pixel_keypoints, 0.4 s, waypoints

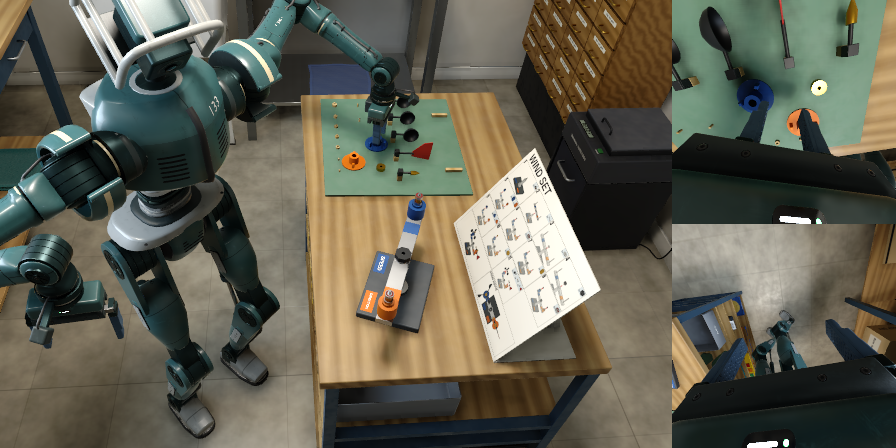R -441 194 1043, -4 68 73, -98 11 -16, 110. L 125 -258 1723, -2 68 73, -36 68 -64, 43. Base. Camera 1182, 4 -67 -74

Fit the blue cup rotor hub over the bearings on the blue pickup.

R229603500287657500210672501 L544303527538363526544345526 B500500500
